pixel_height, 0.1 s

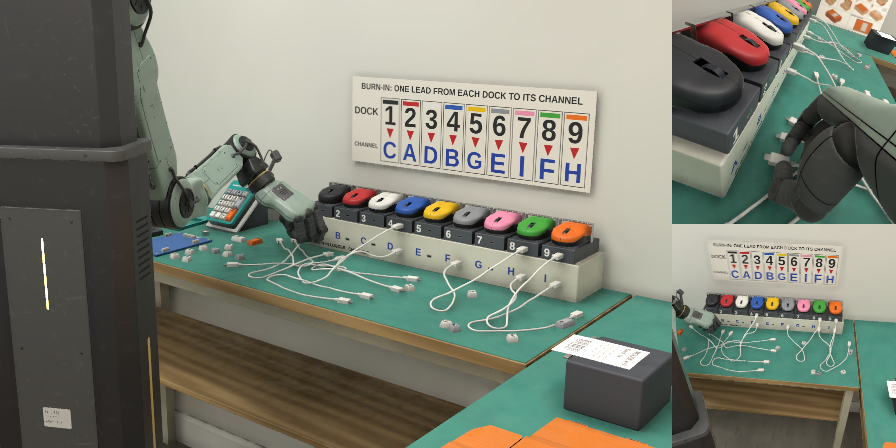R -61 527 1938, 26 93 24, 74 -3 -67, 1, tips 22 41 129, 24 68 131, 8 53 80, -13 49 72. Base. Camera 552, 0 24 97, 100 0 0

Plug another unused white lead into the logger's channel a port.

R308240028498506499499t503520489i504481487m500500497r500501497 B500500500
